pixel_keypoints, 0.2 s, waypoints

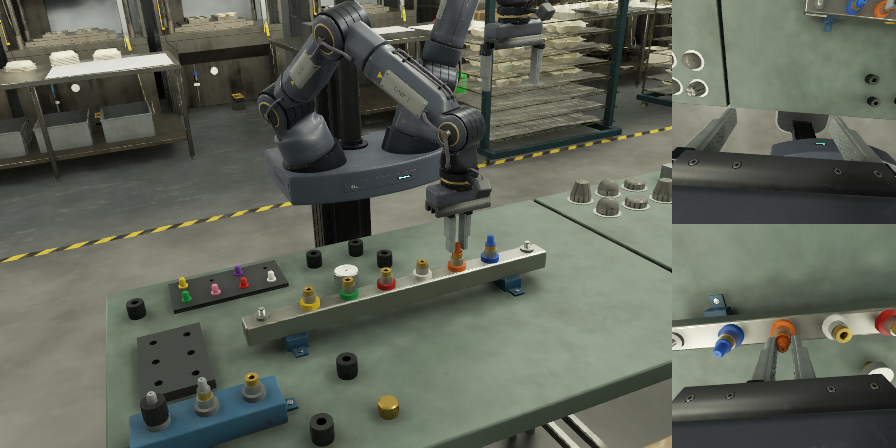R 230 37 1087, 6 91 41, -94 19 -29, 17. L 372 -303 1217, 6 91 41, -94 20 -29, 110. Base. Camera 1437, -7 -91 -41

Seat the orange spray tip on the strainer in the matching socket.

R621437498629521500608529497 L676198500646293500697281500
